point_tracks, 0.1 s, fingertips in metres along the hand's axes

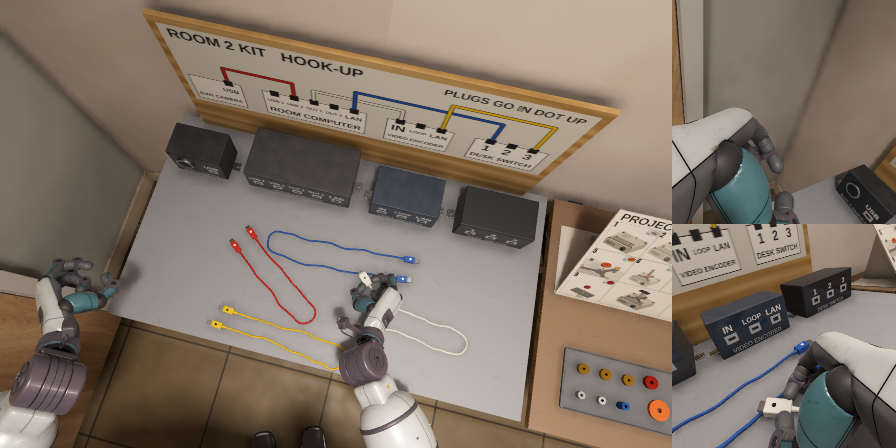R 84 154 1162, -32 -39 86, 88 -45 13, 5, tips 25 39 133, 27 75 136, 9 54 82. L -478 94 889, 34 -42 84, 89 45 -13, 14, tips 24 -34 134, 26 -82 136, 9 -55 93. Base. Camera 1160, 0 -28 -96
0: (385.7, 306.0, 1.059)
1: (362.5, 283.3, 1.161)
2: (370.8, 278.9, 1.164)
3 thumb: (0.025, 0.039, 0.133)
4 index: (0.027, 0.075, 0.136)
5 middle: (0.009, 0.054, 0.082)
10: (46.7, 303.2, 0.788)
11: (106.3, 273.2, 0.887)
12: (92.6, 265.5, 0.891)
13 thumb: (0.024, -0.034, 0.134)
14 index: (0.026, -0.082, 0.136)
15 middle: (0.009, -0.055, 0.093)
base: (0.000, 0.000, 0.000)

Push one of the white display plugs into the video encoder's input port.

0: (386.5, 305.2, 1.047)
1: (364.0, 281.7, 1.149)
2: (370.7, 278.2, 1.152)
3 thumb: (0.028, 0.063, 0.121)
4 index: (0.032, 0.051, 0.121)
5 middle: (0.009, 0.054, 0.079)
10: (46.7, 303.0, 0.788)
11: (106.2, 273.0, 0.887)
12: (92.8, 265.4, 0.891)
13 thumb: (0.024, -0.033, 0.133)
14 index: (0.026, -0.082, 0.135)
